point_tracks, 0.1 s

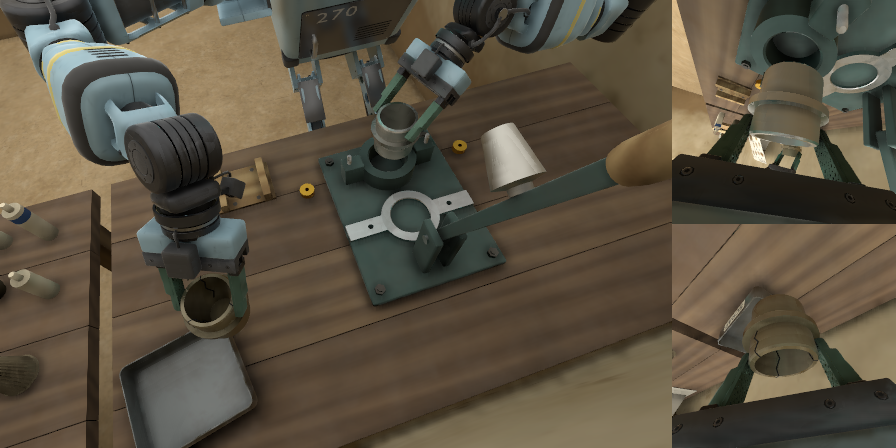R -168 105 466, -2 85 52, 99 8 -9, 73. L 106 -183 618, -59 72 37, 60 69 -39, 74. Base. Camera 602, -4 -48 -88
0: (191.1, 224.8, 0.404)
1: (175.5, 298.1, 0.470)
2: (242.6, 304.8, 0.462)
10: (442.8, 58.6, 0.573)
11: (413.5, 135.2, 0.600)
12: (378.0, 104.5, 0.636)
base: (0.000, 0.000, 0.000)

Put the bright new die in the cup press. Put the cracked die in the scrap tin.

0: (154.6, 257.0, 0.384)
1: (146.8, 329.7, 0.450)
2: (209.1, 336.5, 0.442)
10: (437.3, 65.6, 0.590)
11: (405.4, 137.3, 0.619)
12: (375.8, 109.8, 0.652)
